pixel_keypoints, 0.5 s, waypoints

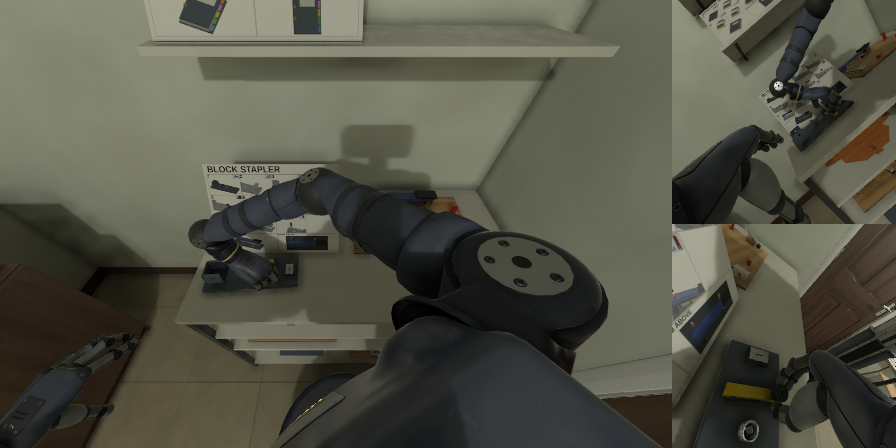R -210 166 676, 0 65 76, 95 24 -21, 21, tips 15 30 124, 23 67 125, 6 66 124, -10 40 65, -21 39 59. L -414 286 427, 7 27 96, -15 95 -26, 96, tips 15 12 123, 21 -106 124, 4 -106 125, -13 -107 122, -28 -104 102. Base. Head -41 49. Camera 1468, 0 -65 -76

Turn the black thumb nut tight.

R419548502428576505432584499t501507498i500496499m500496499r500500495l501501496 L199770500 B500500500
